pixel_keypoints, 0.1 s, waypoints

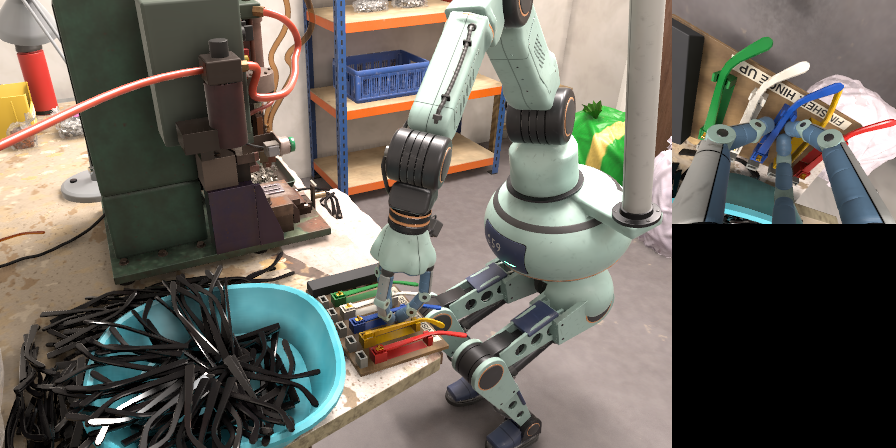R 89 135 905, -9 89 45, 38 45 -81, 12, tips 0 -21 147, 9 5 147, -9 5 146. Base. Camera 593, -3 -87 -49

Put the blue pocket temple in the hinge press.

R567528502552619504562639500t500500500i500500500m500500500 B500500500
